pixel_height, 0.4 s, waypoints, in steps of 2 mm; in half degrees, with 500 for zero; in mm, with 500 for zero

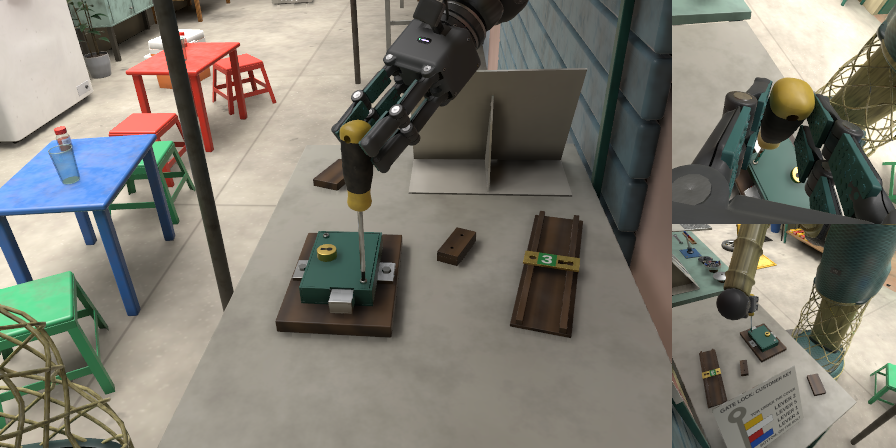R 15 251 584, -66 54 -52, -64 -5 77, 33. Camera 1276, -4 52 85, 100 8 0

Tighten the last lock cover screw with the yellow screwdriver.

R371143511501546500488
